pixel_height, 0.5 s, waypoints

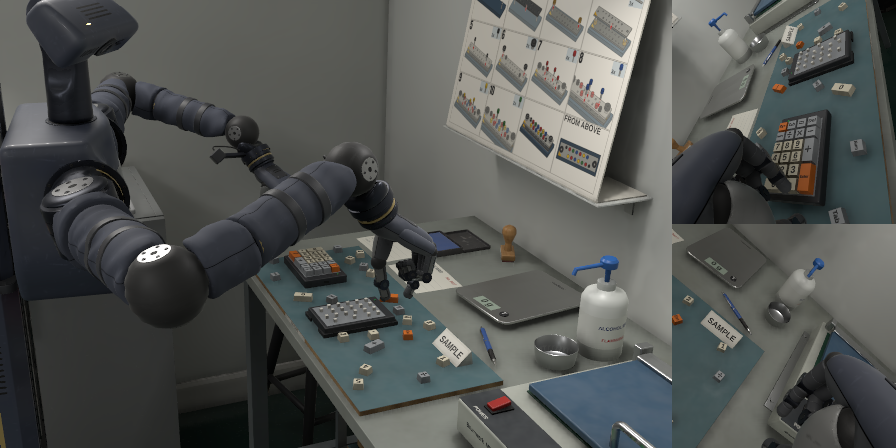R 94 571 1194, -8 100 -3, 90 9 43, 12, tips 15 28 124, 15 66 126, 6 43 74, -10 40 66, -21 39 60. L -112 706 1786, 6 100 -4, -80 7 59, 11, tips 16 -28 125, 15 -65 125, 6 -43 74, -10 -40 66, -21 -39 60. Base. Camera 793, 0 36 93, 100 -1 0

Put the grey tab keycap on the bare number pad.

R396290223500500500499t500500500i500500500m500500500r500500500l500500500 L273250036495525495501t500500500i500500500m500500501r500500500l500500500 B500500500
